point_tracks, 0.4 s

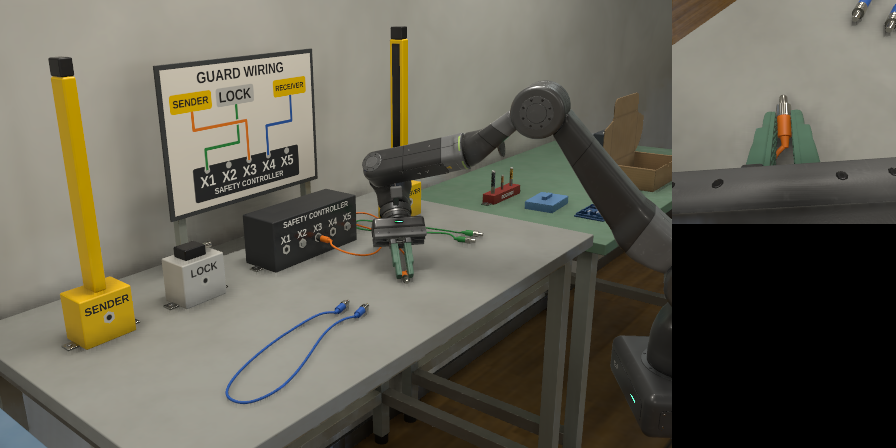R 143 99 1457, 9 86 -50, -100 6 -7, 13. Base. Camera 569, -3 -95 -31
0: (396.1, 221.0, 1.516)
1: (411.3, 270.1, 1.458)
2: (395.7, 271.1, 1.456)
base: (0.000, 0.000, 0.000)

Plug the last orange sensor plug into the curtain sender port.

0: (398.6, 210.6, 1.505)
1: (407.2, 260.2, 1.445)
2: (397.5, 260.4, 1.445)
